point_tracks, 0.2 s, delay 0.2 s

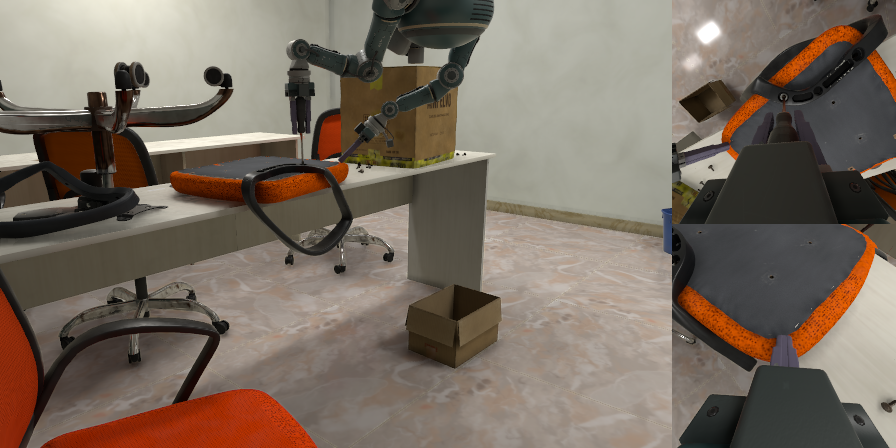R 21 -221 1812, -70 70 17, -2 -25 97, 0. L -104 -283 1595, 2 97 26, -93 12 -36, 30. Camera 1075, -1 -97 -25
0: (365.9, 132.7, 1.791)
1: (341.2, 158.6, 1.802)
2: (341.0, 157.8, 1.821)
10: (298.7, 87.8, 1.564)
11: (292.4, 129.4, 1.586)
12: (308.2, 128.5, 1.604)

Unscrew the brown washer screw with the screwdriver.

0: (365.4, 135.5, 1.793)
1: (341.2, 161.8, 1.805)
2: (341.0, 161.0, 1.824)
10: (298.1, 85.8, 1.561)
11: (296.9, 127.3, 1.583)
12: (301.6, 126.9, 1.598)
